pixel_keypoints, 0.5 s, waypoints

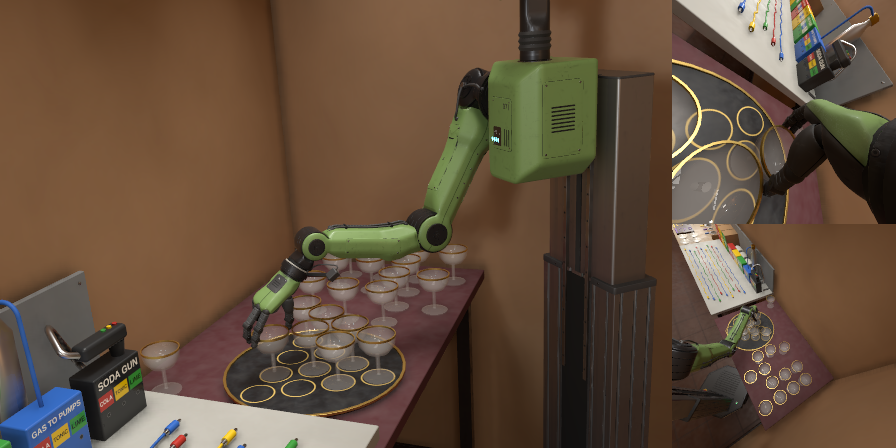R -146 243 1599, -14 86 48, -73 24 -64, 89, tips 15 -5 124, 24 99 126, 6 99 125, -10 41 59. Base. Camera 774, -8 -96 -28

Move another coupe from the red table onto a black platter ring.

R442558503457612504417636502t500498500i500502500m500502500r500500507 B500500501
